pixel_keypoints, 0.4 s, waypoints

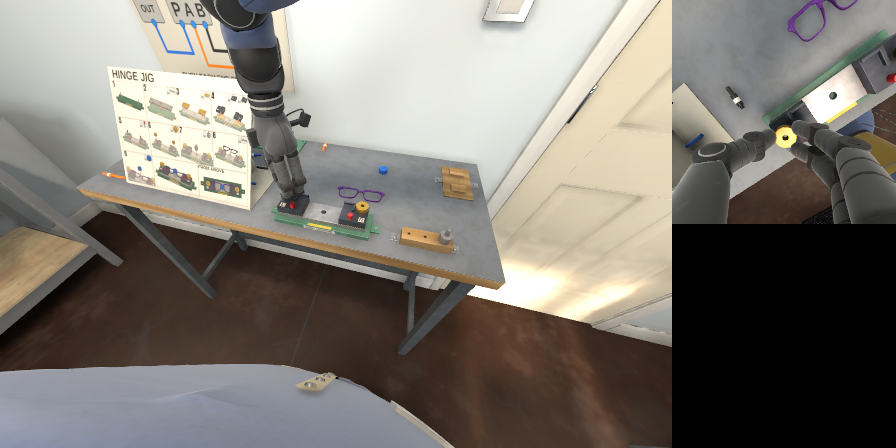R -122 -89 540, 1 66 75, 57 61 -55, 18, tips 0 -21 176, 15 19 179, -15 20 178. Base. Camera 426, 0 -66 -75

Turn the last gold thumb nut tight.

R440374497452440493448448504t500512496i500490497m500492498 B500500500
